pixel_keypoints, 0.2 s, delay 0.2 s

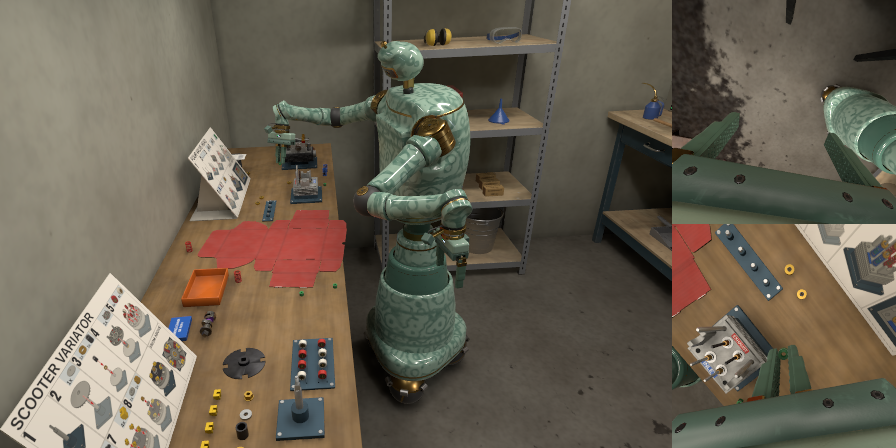R -242 -275 2048, -8 97 23, -92 -16 36, 12. L 322 137 1341, 4 89 46, -24 -43 87, 110. Base. Camera 832, -4 -89 -46

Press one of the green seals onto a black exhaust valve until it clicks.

R454357476457400477453400472 L614515500 B500500500
